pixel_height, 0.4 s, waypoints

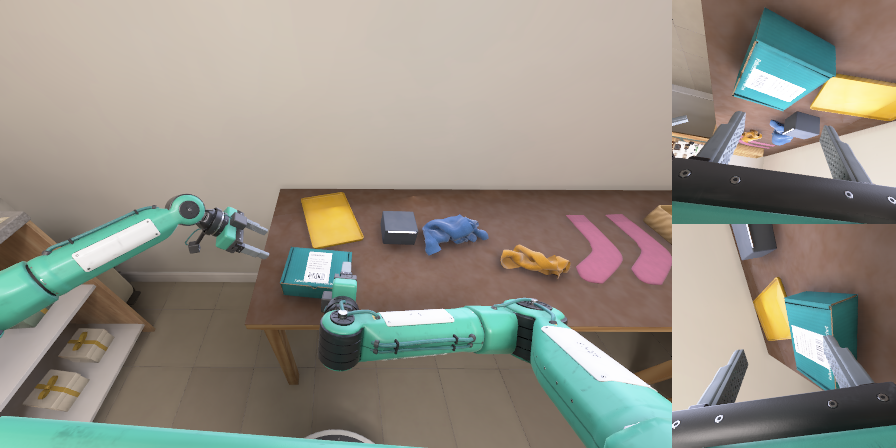R 24 543 345, 8 53 85, -6 85 -52, 80. L -203 539 473, 68 72 16, -22 -1 97, 80. Base. Head 3 44. Camera 743, 0 70 71, 100 0 0

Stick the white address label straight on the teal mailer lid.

done
